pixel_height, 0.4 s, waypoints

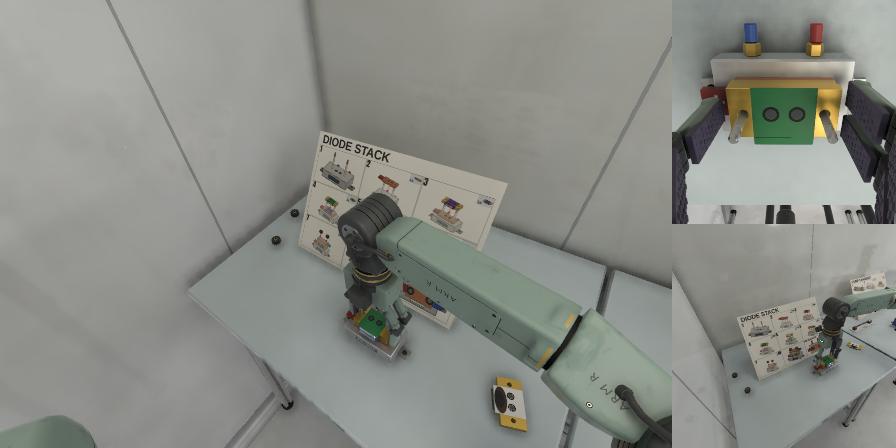R 13 551 326, 0 100 0, 78 0 -63, 86. Base. Camera 612, -8 67 73, 99 11 0

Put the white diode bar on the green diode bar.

R374315071
